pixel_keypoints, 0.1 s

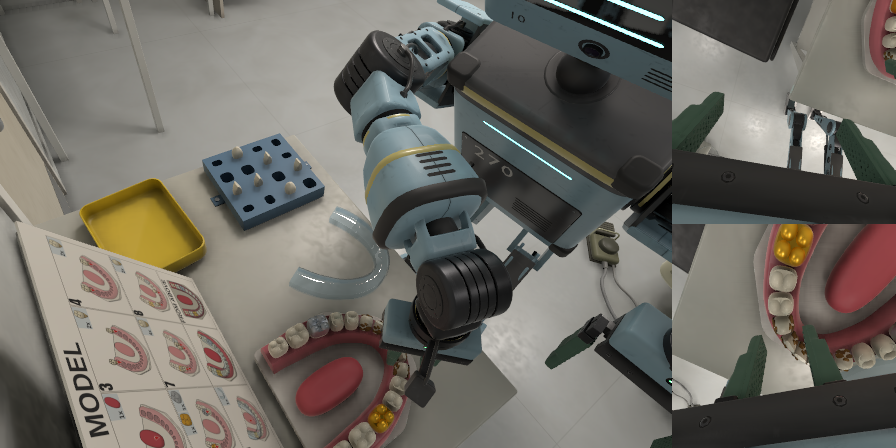R 102 189 569, -11 60 79, -98 -19 1, 36. L 289 188 431, -12 60 79, -67 -63 38, 110. Base. Camera 644, 12 -60 -79

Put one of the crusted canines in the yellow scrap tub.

R596649501589705501553694501 L857706500 B500500500
